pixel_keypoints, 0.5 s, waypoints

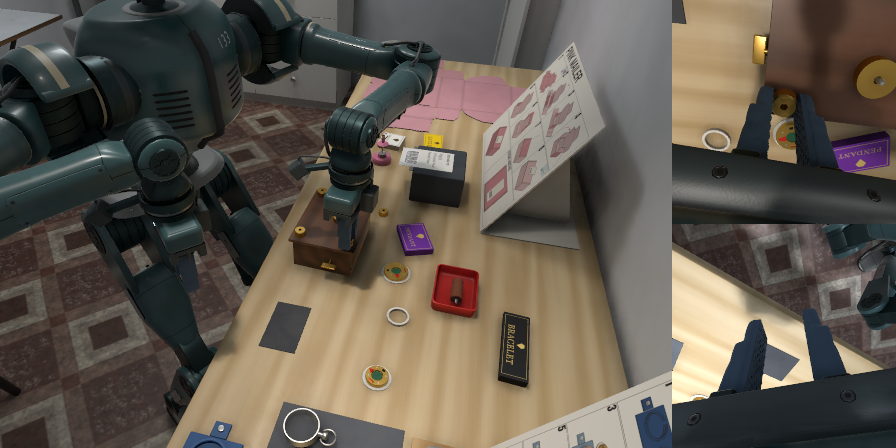R -217 73 714, -2 77 64, -52 -55 65, 31. L 20 24 857, -2 77 63, 37 -58 72, 19. Base. Camera 646, 2 -77 -63

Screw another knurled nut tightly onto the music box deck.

R335476500 L513433500518519483503518516 B500501500
